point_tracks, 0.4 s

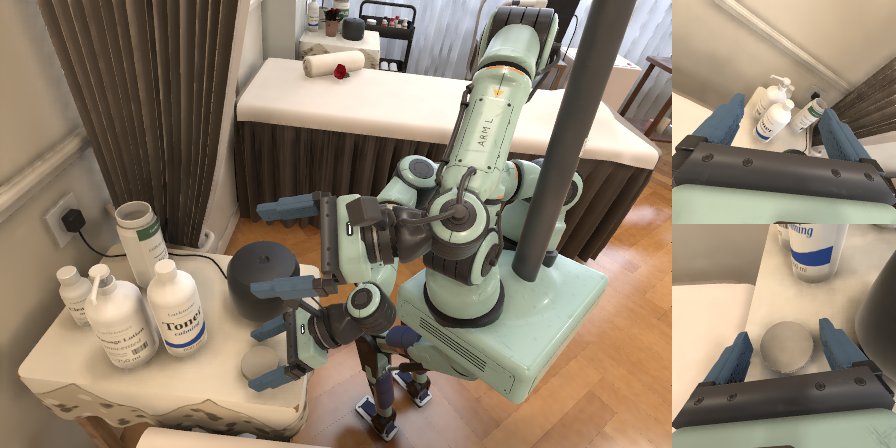R -135 237 661, -86 45 25, -13 -66 74, 84. L -85 30 459, -98 13 17, -3 -88 48, 94. Camera 648, 9 -76 -65
0: (316.3, 331.9, 0.632)
1: (257.9, 386.4, 0.623)
2: (259.2, 331.7, 0.700)
10: (363.0, 236.0, 0.439)
11: (268.4, 208.0, 0.487)
12: (263.2, 292.9, 0.432)

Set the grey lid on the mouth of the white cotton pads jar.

0: (315.8, 333.5, 0.636)
1: (257.8, 387.8, 0.627)
2: (259.0, 333.2, 0.704)
